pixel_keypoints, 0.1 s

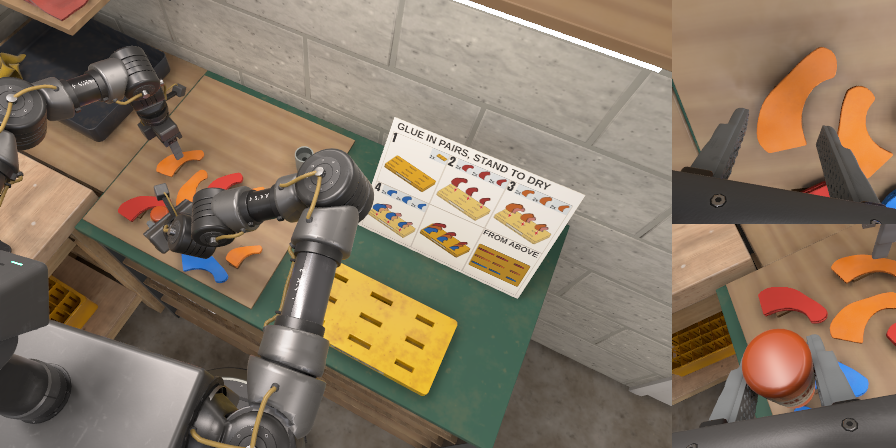R -382 -12 1070, -57 -17 80, 67 -66 34, 39. L -422 -198 1250, -1 44 90, 66 67 -33, 58. Base. Camera 1116, 1 -44 -90

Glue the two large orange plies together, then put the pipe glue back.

R343505500317501501334479498 L320340503344398503327370503 B500500500
